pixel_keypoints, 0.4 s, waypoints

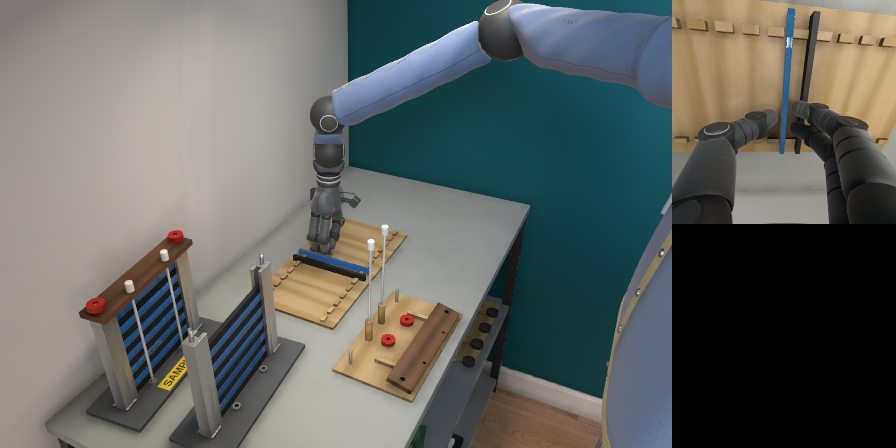R -21 56 1541, -1 89 46, -47 40 -78, 17, tips 0 -20 177, 15 19 178, -15 19 178. Base. Camera 907, -2 -86 -52

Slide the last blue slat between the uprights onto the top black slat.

R491475504493533502488540506t500502500i500498500m500498500 B500500500
